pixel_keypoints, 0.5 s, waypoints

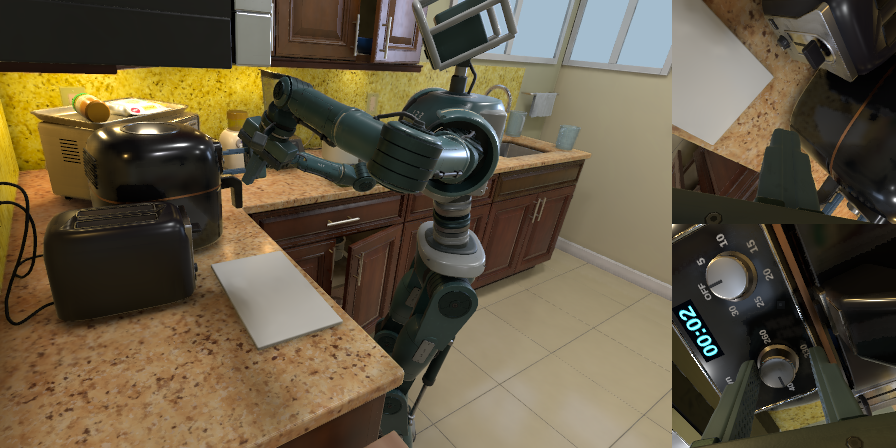R -314 -171 1123, -78 20 -59, 4 96 27, 41. L -186 -99 860, -52 68 52, -75 -66 11, 0. Base. Camera 549, 8 -90 -42

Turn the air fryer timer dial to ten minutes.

R430399515392389516395421516 L437364500 B500500500
